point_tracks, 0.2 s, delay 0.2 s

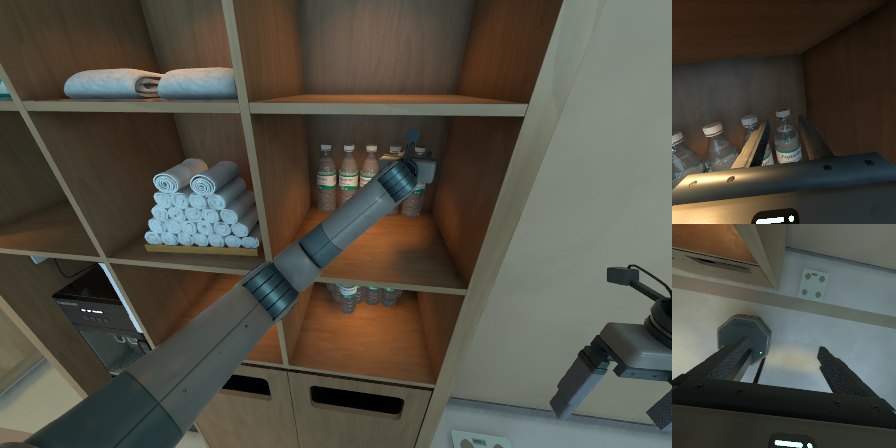R 414 284 381, 0 88 48, 99 5 -9, 128. L 234 -198 726, 43 -44 79, 90 20 -38, 53. Base. Head 6 29. Camera 1637, 0 -88 -48
0: (657.7, 362.8, 0.323)
1: (556.3, 405.8, 0.387)
2: (663.8, 416.9, 0.374)
10: (407.7, 164.9, 0.631)
11: (429.3, 155.7, 0.712)
12: (403.5, 153.1, 0.740)
base: (0.000, 0.000, 0.000)
head: (0.101, 0.501)

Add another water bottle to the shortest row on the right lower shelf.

0: (657.5, 362.7, 0.323)
1: (556.2, 405.7, 0.387)
2: (663.6, 416.8, 0.374)
10: (408.9, 162.5, 0.646)
11: (430.0, 153.7, 0.727)
12: (404.6, 151.3, 0.755)
